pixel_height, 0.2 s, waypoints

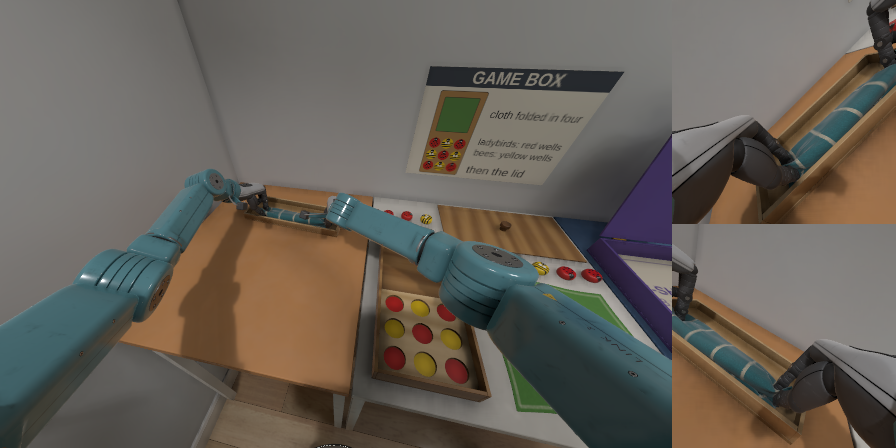R -28 474 524, -26 94 21, 16 -18 97, 0, tips 10 39 125, 19 50 125, 6 45 64. L -241 473 583, 13 98 13, -36 17 -92, 0, tips 16 -36 126, 20 -51 126, 6 -45 63. Base. Head 5 43. Camera 498, 0 68 74, 100 0 0

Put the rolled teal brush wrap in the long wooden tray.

R326222025494500501500t506514496i501487495m500500500 L263210024495500502500t500483494i500517493m500500501 B500500500 E500500
